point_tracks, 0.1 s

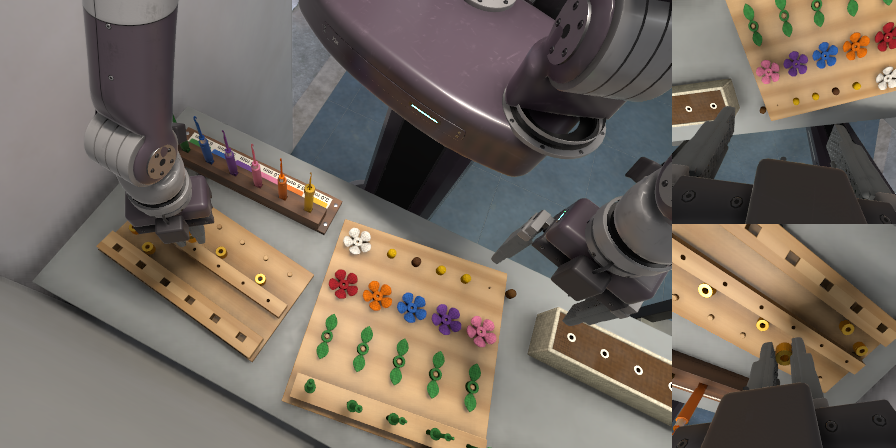R -220 15 578, -10 41 91, -97 15 -17, 17. L 243 69 456, -9 41 91, -71 -67 23, 94. Base. Camera 663, 10 -41 -91
0: (164.9, 195.0, 0.469)
1: (201.8, 231.1, 0.581)
2: (176.4, 234.9, 0.575)
10: (615.1, 244.1, 0.347)
11: (500.2, 248.0, 0.469)
12: (579.8, 315.3, 0.443)
base: (0.000, 0.000, 0.000)

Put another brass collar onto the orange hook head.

0: (184.9, 170.6, 0.459)
1: (211.7, 209.7, 0.571)
2: (199.9, 217.2, 0.564)
10: (615.0, 243.5, 0.347)
11: (500.0, 247.8, 0.469)
12: (579.8, 315.1, 0.443)
